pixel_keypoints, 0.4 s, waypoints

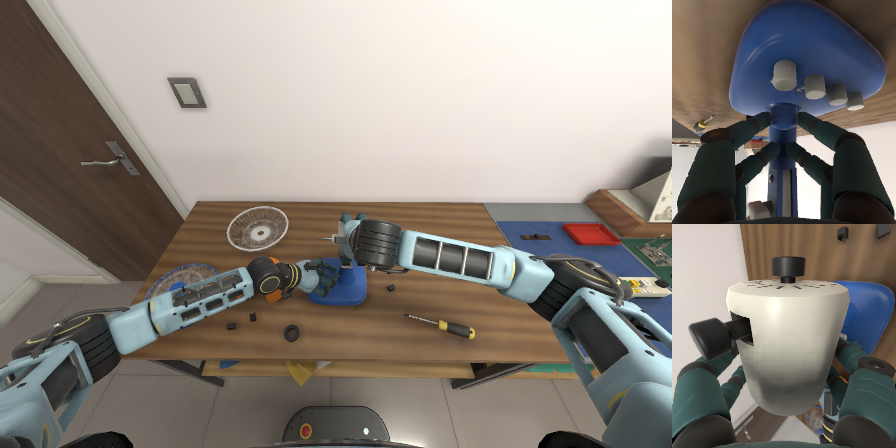R 37 37 574, -13 3 99, -1 100 -3, 81, tips 19 -46 131, 19 51 131, -19 51 132, -19 -47 132. L -17 159 677, 68 18 71, -46 -65 60, 22, tips 19 19 131, 19 -19 131, -19 -12 129, -19 10 129. Base. Head 0 47. Camera 681, 0 -68 -73

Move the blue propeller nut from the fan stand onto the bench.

R524523494512494495512545495t500539492i498439481m498434479r498560479 L440606410471591433476600449t500497499i500506498m500497501r500503501 B501501500
